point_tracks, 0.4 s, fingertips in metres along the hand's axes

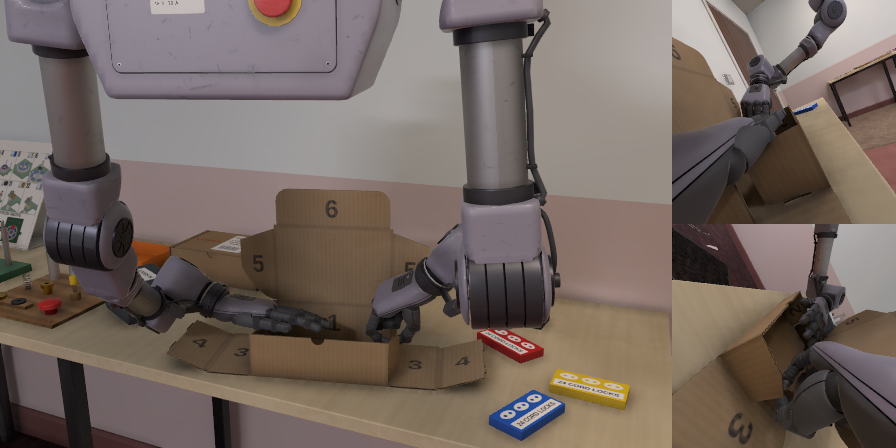R 103 199 1120, 7 80 59, -98 -5 19, 0, tips 19 48 116, 22 63 116, 5 42 71, -11 40 66, -27 38 59. L -104 232 1121, 43 90 -3, -89 43 18, 29, tips 55 -104 74, 30 -143 97, 5 -154 102, -20 -144 98, -44 -122 85. Base. Camera 533, -1 -96 -27
0: (393.9, 287.3, 1.049)
1: (401.1, 340.4, 1.118)
2: (389.4, 339.4, 1.122)
3 thumb: (0.019, 0.048, 0.116)
4 index: (0.022, 0.063, 0.116)
5 middle: (0.005, 0.042, 0.071)
6 ring: (-0.011, 0.040, 0.066)
7 little: (-0.027, 0.038, 0.059)
10: (244.2, 295.4, 1.124)
11: (261.7, 364.7, 1.125)
12: (286.7, 353.5, 1.116)
13 thumb: (0.055, -0.104, 0.074)
14 index: (0.030, -0.143, 0.097)
15 middle: (0.005, -0.154, 0.102)
16 ring: (-0.020, -0.144, 0.098)
17 little: (-0.044, -0.122, 0.085)
base: (0.000, 0.000, 0.000)

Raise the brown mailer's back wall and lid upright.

0: (393.9, 289.7, 1.051)
1: (401.5, 343.0, 1.119)
2: (389.8, 342.0, 1.123)
3 thumb: (0.020, 0.051, 0.114)
4 index: (0.022, 0.059, 0.115)
5 middle: (0.005, 0.043, 0.075)
7 little: (-0.027, 0.038, 0.060)
10: (245.8, 298.0, 1.127)
11: (263.2, 367.4, 1.126)
12: (288.0, 356.2, 1.117)
13 thumb: (0.056, -0.104, 0.074)
14 index: (0.031, -0.143, 0.097)
17 little: (-0.045, -0.122, 0.085)
